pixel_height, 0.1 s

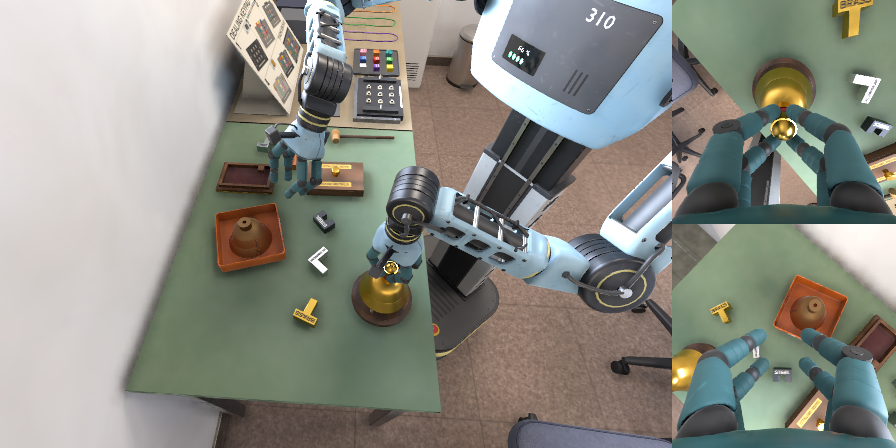R -89 529 461, -36 88 -30, -63 0 78, 35, tips 19 -26 131, 19 25 131, -19 25 131, -19 -25 131. L 116 597 304, 0 100 0, -81 0 59, 5, tips 19 10 132, 19 -11 132, -19 -10 131, -19 10 131. Base. Camera 749, 1 83 56, 100 -1 0

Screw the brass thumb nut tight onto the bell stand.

R288182220500500500499t500500500i500500500m500500500r500500500 L390267152500514500501t500501499i500500499m500501500r500495500 B500500500
